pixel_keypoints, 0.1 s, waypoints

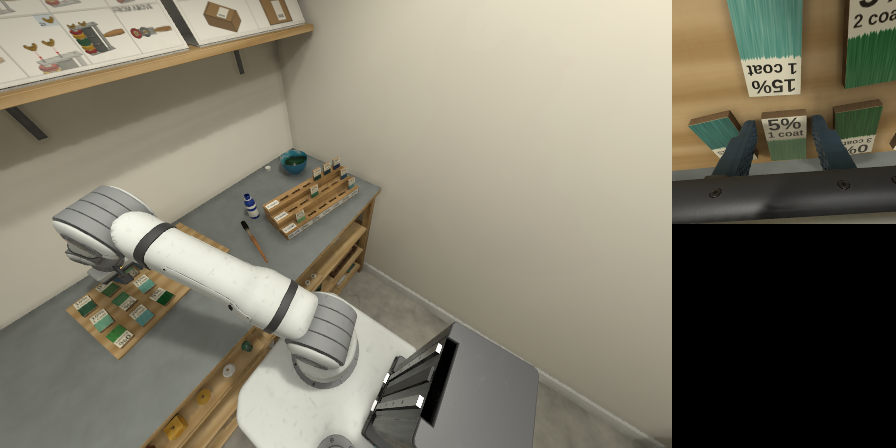R -718 173 782, -30 47 83, -51 66 -55, 51. Base. Camera 1574, 0 -65 -76

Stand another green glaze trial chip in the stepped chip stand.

R277555500299567486290577514 B499500500
